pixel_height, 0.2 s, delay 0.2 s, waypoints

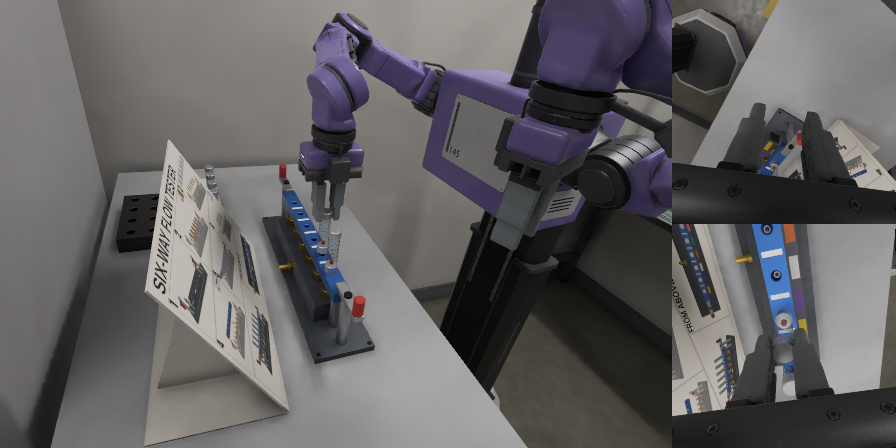R 16 334 577, 0 100 1, 94 0 35, 21. L 222 207 357, 0 100 0, -73 0 -68, 36. Base. Camera 534, 5 53 85, 100 -10 0

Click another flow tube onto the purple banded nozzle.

R324219184499501500480 L514227327500501500500 B500500500
